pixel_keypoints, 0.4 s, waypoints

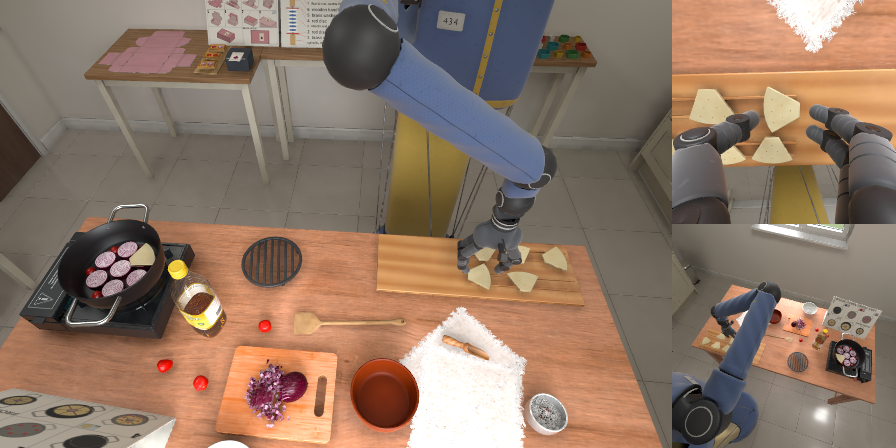R 398 112 1057, 2 64 77, -98 -13 13, 64, tips 0 -44 177, 15 43 178, -15 42 178. Base. Camera 970, -3 -64 -77

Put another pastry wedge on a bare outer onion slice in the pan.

R658521501662564500627557501t500496500i500504500m500504500
